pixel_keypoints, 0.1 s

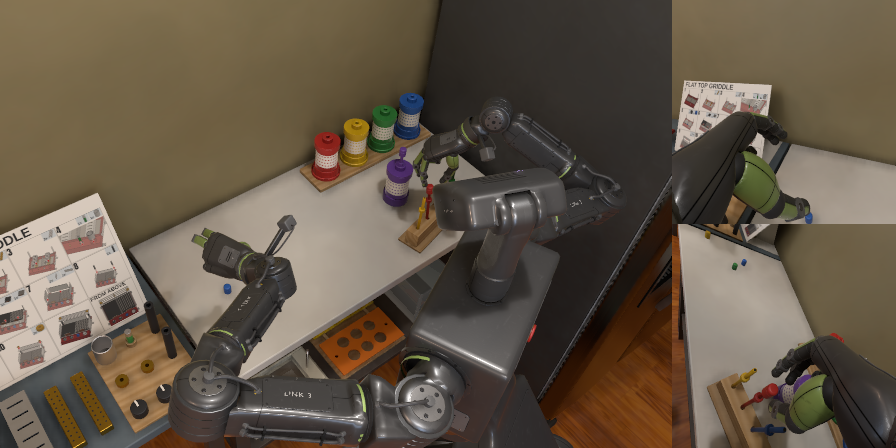R 234 -108 1592, -5 66 75, -99 -10 3, 26, tips 14 26 124, 27 67 128, 4 68 124, -10 40 64, -21 40 56. L -222 46 1360, -13 2 99, 91 39 11, 80, tips 15 1 124, 23 -94 125, 6 -94 125, -10 -40 66, -22 -39 60. Base. Camera 2148, 5 -66 -75

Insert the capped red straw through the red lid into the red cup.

R603379504605437504583433504t500498500i498502499m501502501r500500501l500500501 L389534500415547500367517500t500500500i500499500m500499500r500500499l501500500 B500500500
